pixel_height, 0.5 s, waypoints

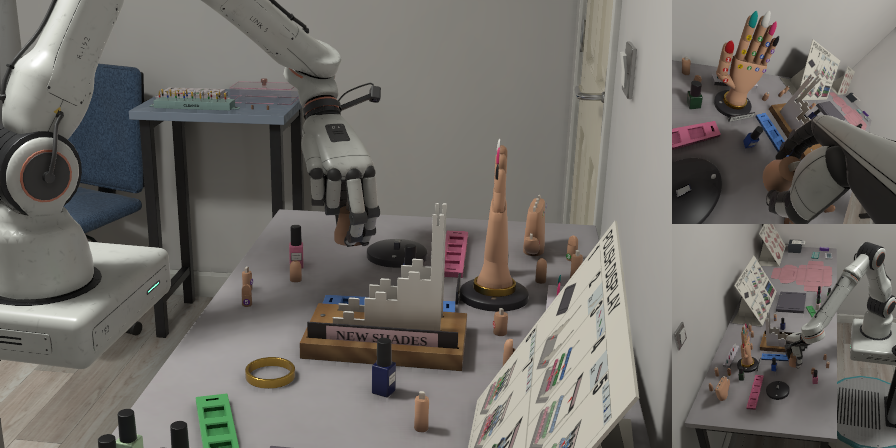R 20 532 1490, -1 100 0, 34 0 -94, 48, tips 21 30 176, 34 100 178, 9 99 178, -14 60 80, -31 59 72. Base. Camera 627, 0 33 94, 100 1 0

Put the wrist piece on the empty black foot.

R387213089501466499485t501515497i499491498m500494498r500500500l501500500
